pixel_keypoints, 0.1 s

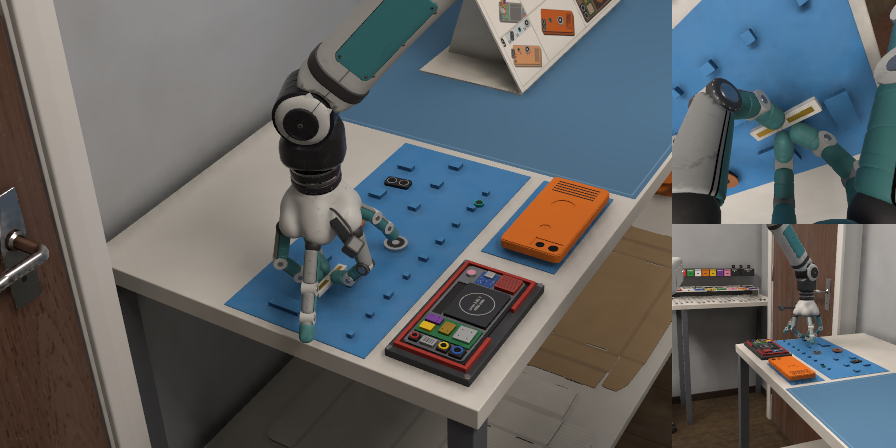R -10 69 1403, 9 80 60, -86 -24 45, 11, tips 0 -13 133, 108 -35 133, 7 11 133, -8 11 133, -105 -34 135. Base. Camera 874, -6 -82 -57

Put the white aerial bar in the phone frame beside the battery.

R483464500502584500484576499t500502499i499500501m499498499r500498499l500500500 B500500500
